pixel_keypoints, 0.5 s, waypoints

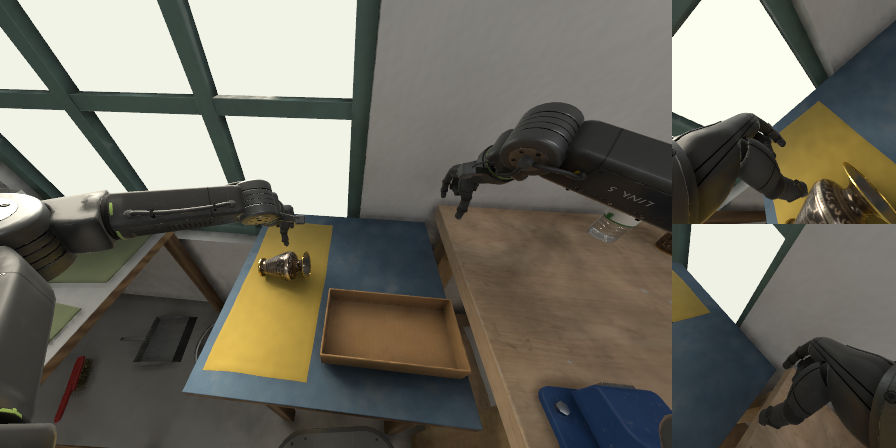R 249 -46 485, 0 74 68, -6 -68 73, 41, tips 13 2 104, 13 75 106, 5 37 63, -9 33 56, -18 33 50. L -127 24 605, 2 73 68, -7 68 -73, 35, tips 13 -6 105, 13 -71 105, 5 -37 62, -8 -33 56, -18 -33 50. Base. Camera 542, 0 -73 -69

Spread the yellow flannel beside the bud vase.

R567412666560485660555469625t500511500i500488500m500500500r500500501l500500500 L433445590439503591444489570t500491500i500508500m500500500r500500500l500500500 B500500500
